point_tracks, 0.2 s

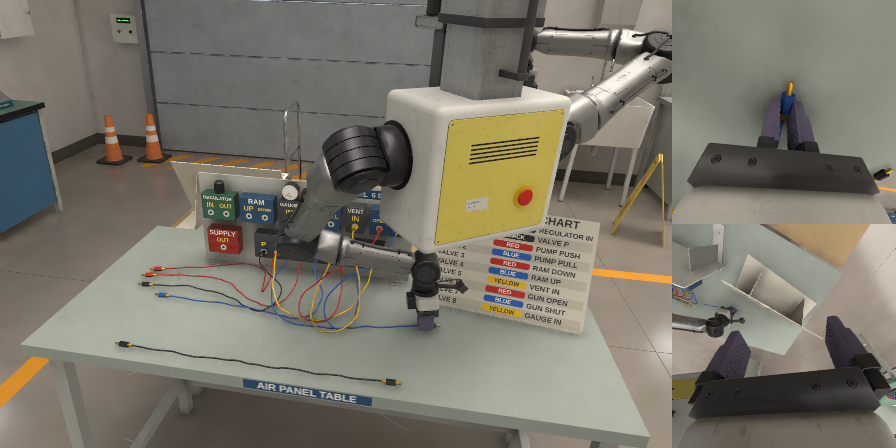R 492 -326 1430, -3 90 43, 91 -16 39, 94. L 238 264 1364, 8 90 43, 1 43 -90, 13. Base. Camera 828, 3 -90 -43
0: (519.1, 61.4, 1.379)
1: (495.4, 107.5, 1.408)
2: (527.0, 104.6, 1.452)
10: (424.3, 283.7, 1.313)
11: (425.4, 325.9, 1.349)
12: (423.4, 318.4, 1.379)
base: (0.000, 0.000, 0.000)

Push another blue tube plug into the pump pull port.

0: (519.1, 61.4, 1.379)
1: (495.4, 107.5, 1.408)
2: (527.0, 104.7, 1.452)
10: (424.3, 283.0, 1.310)
11: (425.0, 323.8, 1.352)
12: (423.7, 319.3, 1.370)
